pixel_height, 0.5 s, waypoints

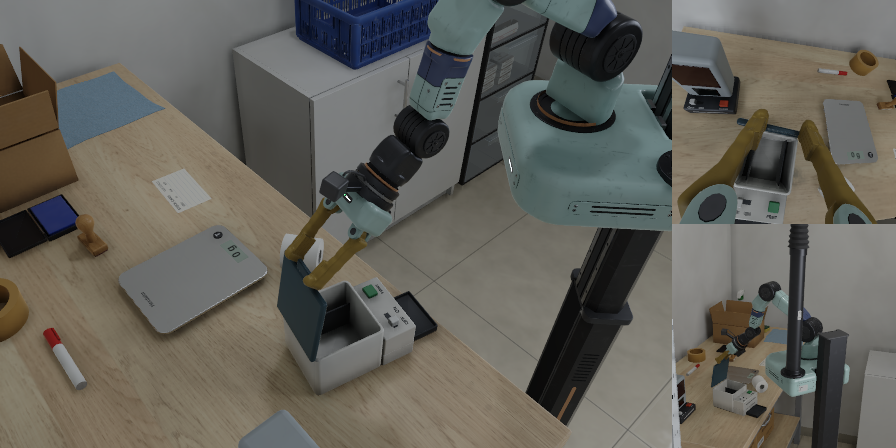R -34 565 529, -63 70 -35, -48 0 87, 40. Camera 796, 0 68 73, 100 -1 0

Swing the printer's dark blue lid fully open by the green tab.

R266282225499500501492
